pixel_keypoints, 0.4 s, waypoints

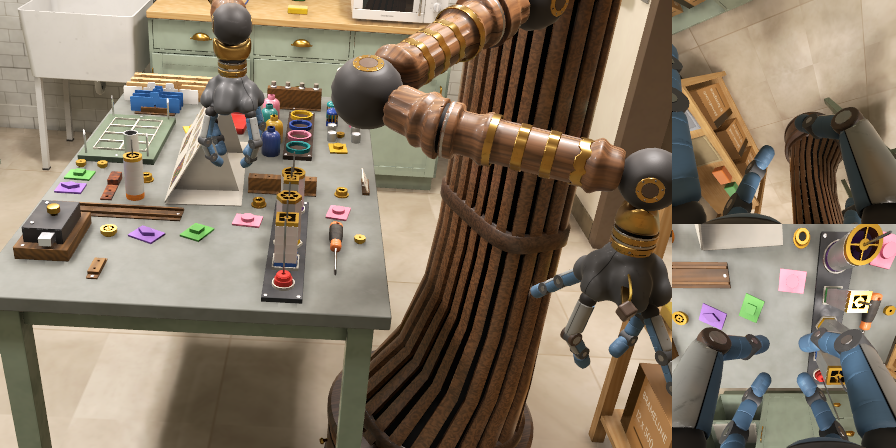R -223 -152 1613, -6 88 48, 71 37 -59, 59, tips 0 -39 178, 39 0 179, 0 39 178, -39 0 179. L 393 189 1100, -6 88 48, -89 17 -42, 45, tips 0 33 179, 145 0 158, 0 -32 179, -146 0 158. Base. Camera 872, 6 -88 -48

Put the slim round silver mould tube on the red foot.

R338295528329364527351381526t500500500i500500500m500499500r500500500 L781587500744697499779679501t500500500i499500501m500500500r500500500 B500500500
